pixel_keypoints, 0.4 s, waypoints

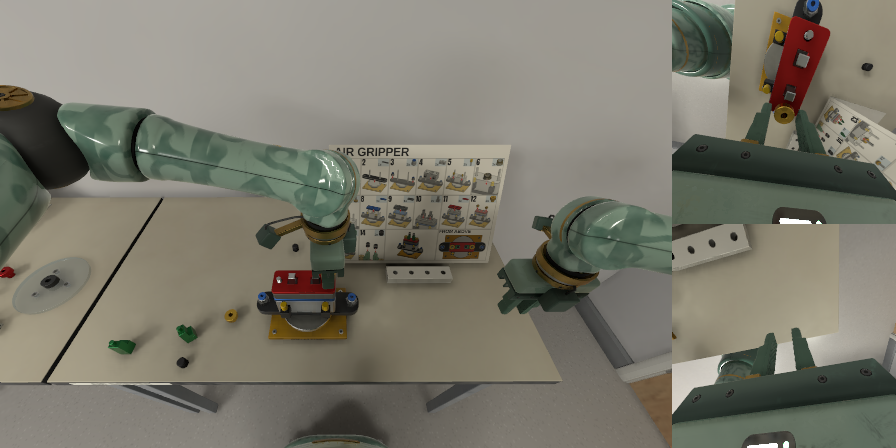R 321 148 475, 0 67 74, 100 -1 0, 23. L -15 88 480, 0 67 74, -7 -74 67, 35. Base. Head 0 48. Camera 594, 0 -67 -74

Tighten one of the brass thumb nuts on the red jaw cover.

R717568500 L489505501480559482503579520
